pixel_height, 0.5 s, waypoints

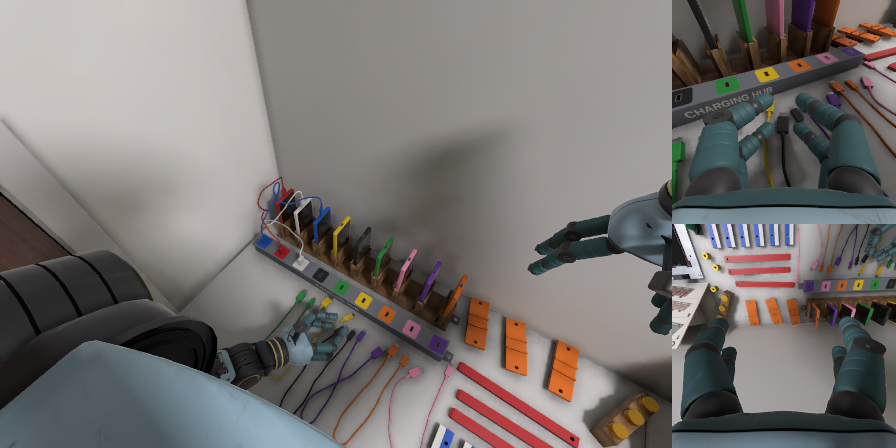R 320 346 189, 0 100 0, -82 0 57, 112, tips 19 -66 131, 19 66 131, -19 66 131, -19 -66 131. L -4 728 277, 80 36 47, 50 0 -86, 22, tips 19 19 132, 19 -19 131, -19 -19 131, -19 19 131. Base. Camera 773, 0 78 63, 100 0 0

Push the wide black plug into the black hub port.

R598281427500500500500 L330336038499503500508t500504499i500496500m500495500r500504500
